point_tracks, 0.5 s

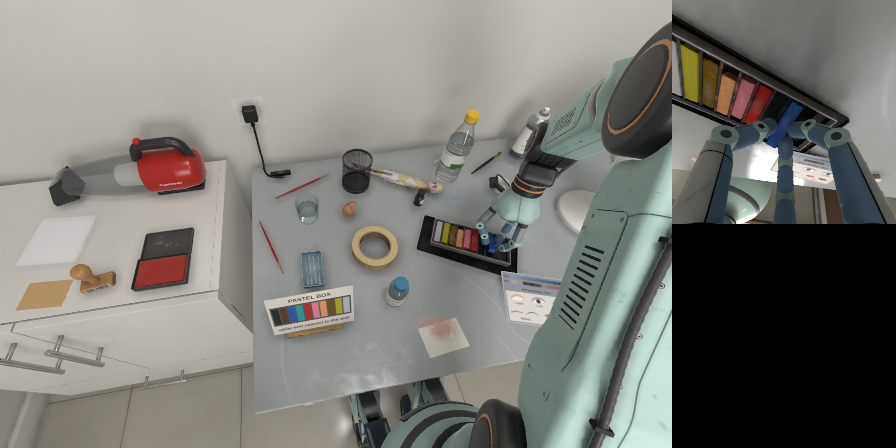R 386 44 698, -8 76 64, 94 27 -21, 13, tips 0 -18 146, 10 8 145, -10 8 145. Base. Head -10 56. Camera 635, 0 -56 -83
0: (517.6, 201.1, 0.621)
1: (486.5, 239.1, 0.701)
2: (501.0, 243.0, 0.694)
3: (0.000, -0.018, 0.146)
4: (0.010, 0.008, 0.145)
5: (-0.010, 0.008, 0.145)
base: (0.000, 0.000, 0.000)
head: (-0.176, 0.976)

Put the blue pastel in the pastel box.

0: (517.6, 201.0, 0.621)
1: (485.3, 238.8, 0.702)
2: (502.2, 243.3, 0.694)
3: (0.000, -0.021, 0.146)
4: (0.014, 0.010, 0.144)
5: (-0.013, 0.010, 0.145)
